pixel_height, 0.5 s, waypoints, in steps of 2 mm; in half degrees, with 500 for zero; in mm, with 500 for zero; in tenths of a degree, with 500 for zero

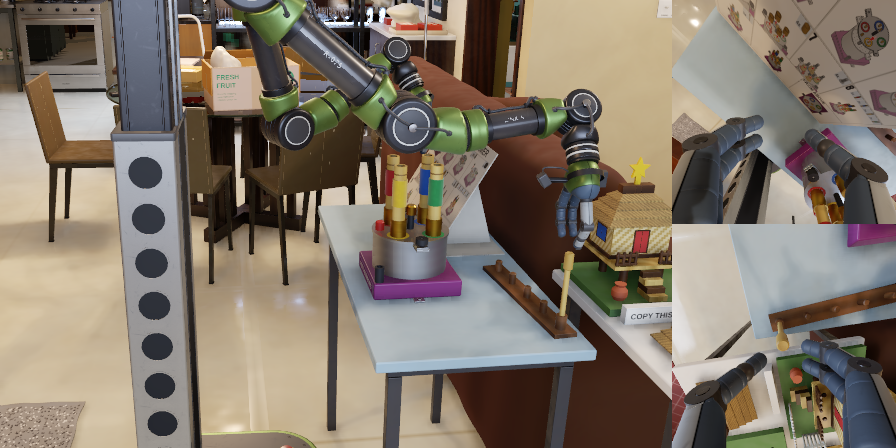R 468 528 1410, -1 100 7, -9 -7 99, 38, tips 0 -28 146, 12 27 147, -12 27 147. L 206 491 1946, 0 100 1, 76 1 -65, 45, tips 0 32 146, 12 -30 147, -12 -31 147. Base. Camera 1501, 0 34 94, 100 -1 0

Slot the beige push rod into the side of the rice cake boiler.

R571239481500500500491t500504500i500495500m500495500 L412145505500500500501t500500500i500500500m500499500 B500500500
